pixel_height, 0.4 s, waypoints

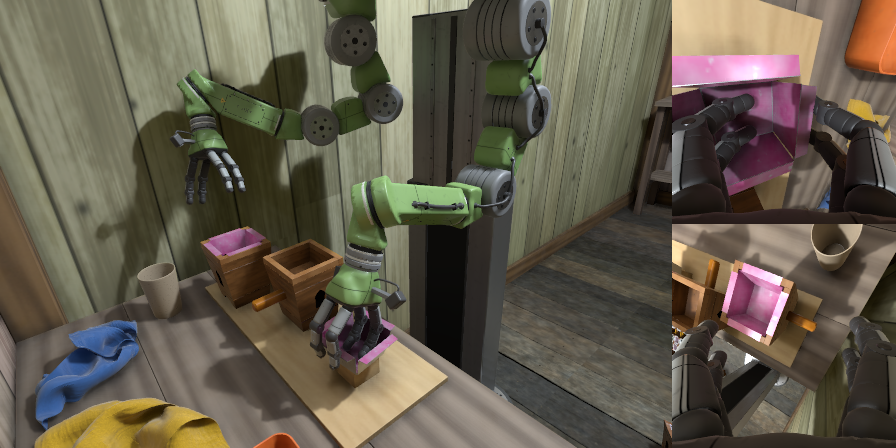R -316 300 907, 10 90 -42, -84 30 46, 126, tips 18 -74 147, 18 74 147, -18 74 147, -18 -74 147. L -32 464 520, -30 91 -28, -66 -42 -62, 49, tips 18 28 147, 18 -37 145, -18 -38 145, -18 24 147. Base. Camera 542, -3 41 91, 100 8 0

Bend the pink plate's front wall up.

R213193241 L339355071499500501503t500499500i500497500m500497501r500501500
